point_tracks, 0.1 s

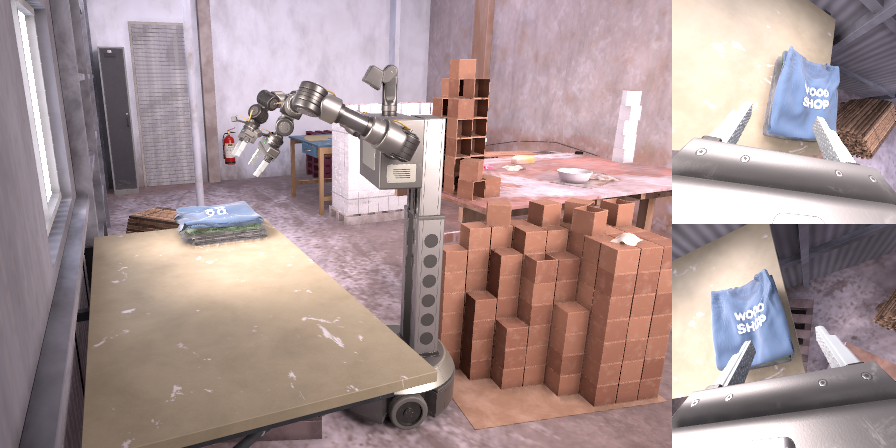R -458 -325 2414, -48 88 -3, -36 -16 92, 85. L -322 -222 2079, -60 76 26, -34 -53 77, 85. Base. Camera 1467, 0 -96 -27
0: (248.1, 129.7, 2.418)
1: (237.6, 152.9, 2.366)
2: (233.4, 152.0, 2.463)
10: (270.9, 142.8, 2.048)
11: (250.7, 161.0, 2.120)
12: (256.7, 173.0, 2.038)
base: (0.000, 0.000, 0.000)

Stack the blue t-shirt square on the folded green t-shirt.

0: (255.4, 128.4, 2.429)
1: (245.3, 151.5, 2.375)
2: (241.0, 150.9, 2.477)
10: (278.0, 141.3, 2.046)
11: (258.3, 160.0, 2.121)
12: (264.3, 172.1, 2.033)
